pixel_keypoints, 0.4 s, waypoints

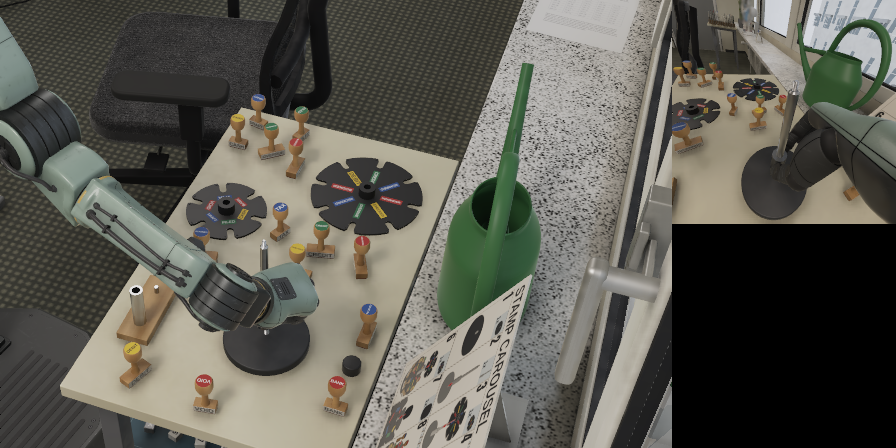R -104 127 1607, -25 40 88, 85 -34 40, 8, tips 20 36 148, 21 74 150, 8 54 76, -14 52 67. Camera 2032, 4 -71 -70

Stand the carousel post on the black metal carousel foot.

R448593504427636505438629503t502515496i503484495m500499501r500500500
